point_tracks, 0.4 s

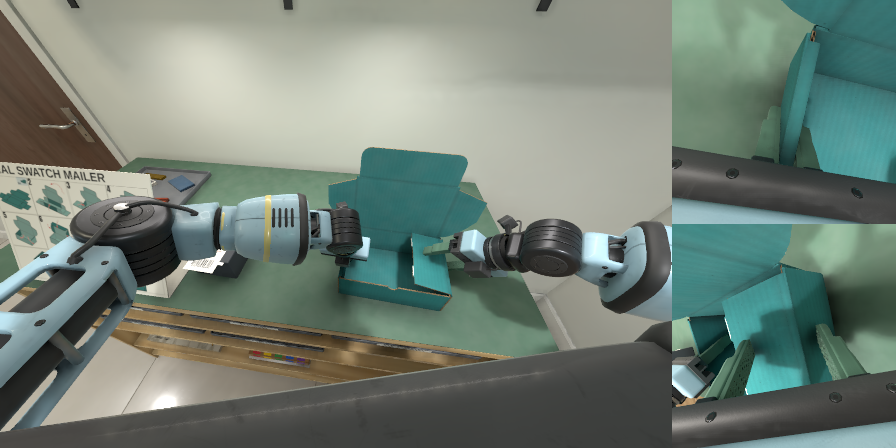R 249 83 539, -45 22 86, 80 52 29, 66. L 28 87 617, 7 35 93, 98 14 -13, 9. Base. Head -7 46. Camera 1410, 0 -70 -72
0: (491.2, 252.4, 0.435)
1: (426.3, 248.9, 0.526)
2: (450.2, 265.9, 0.551)
10: (343.6, 242.8, 0.505)
11: (350.4, 255.3, 0.615)
12: (340.0, 253.6, 0.619)
base: (0.000, 0.000, 0.000)
head: (-0.119, 0.799)

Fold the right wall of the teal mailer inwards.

0: (477.3, 248.9, 0.437)
1: (422.3, 253.8, 0.542)
2: (450.0, 265.8, 0.551)
10: (343.6, 244.8, 0.506)
11: (349.8, 255.9, 0.617)
12: (341.0, 254.5, 0.620)
